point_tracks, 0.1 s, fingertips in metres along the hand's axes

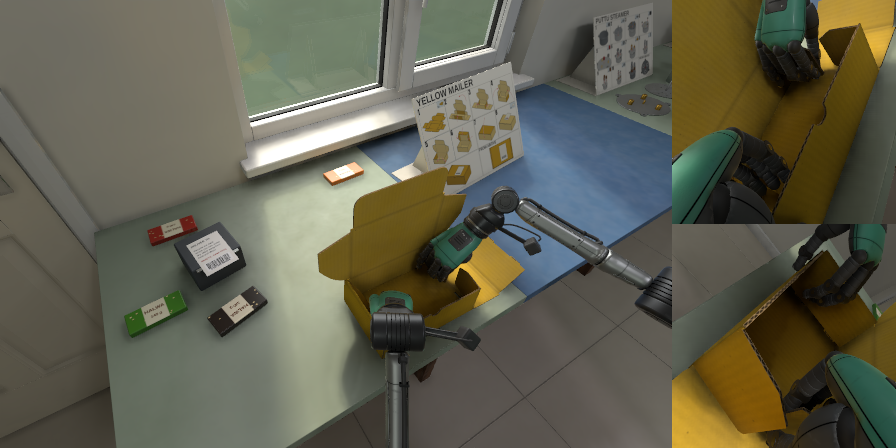R 245 119 813, -8 60 79, -83 40 -38, 0, tips 15 37 123, 20 51 125, 5 49 124, -12 46 122, -28 83 109. L 116 210 682, 1 70 71, -16 70 -69, 38, tips 17 -20 124, 21 -71 125, 4 -75 125, -12 -76 122, -26 -75 109. Base. Camera 679, -2 -71 -70
0: (459.3, 246.1, 0.718)
1: (443.8, 272.6, 0.817)
2: (437.6, 276.5, 0.809)
3 thumb: (0.015, 0.037, 0.123)
4 index: (0.020, 0.051, 0.125)
5 middle: (0.005, 0.049, 0.124)
6 ring: (-0.012, 0.046, 0.122)
7 little: (-0.028, 0.083, 0.109)
10: (402.4, 296.8, 0.597)
11: (394.0, 345.0, 0.662)
12: (395.2, 317.4, 0.703)
13 thumb: (0.017, -0.020, 0.124)
14 index: (0.021, -0.071, 0.125)
15 middle: (0.004, -0.075, 0.125)
16 ring: (-0.012, -0.076, 0.122)
17 little: (-0.026, -0.075, 0.109)
base: (0.000, 0.000, 0.000)

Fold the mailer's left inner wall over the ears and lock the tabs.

0: (457.8, 248.7, 0.726)
1: (443.2, 274.8, 0.825)
2: (437.1, 278.8, 0.817)
3 thumb: (0.017, 0.051, 0.118)
4 index: (0.020, 0.042, 0.121)
5 middle: (0.005, 0.048, 0.124)
6 ring: (-0.012, 0.045, 0.121)
10: (398.6, 297.6, 0.603)
11: (391.1, 346.5, 0.666)
12: (392.2, 319.0, 0.708)
13 thumb: (0.015, -0.020, 0.124)
14 index: (0.021, -0.073, 0.125)
16 ring: (-0.012, -0.074, 0.122)
17 little: (-0.027, -0.074, 0.109)
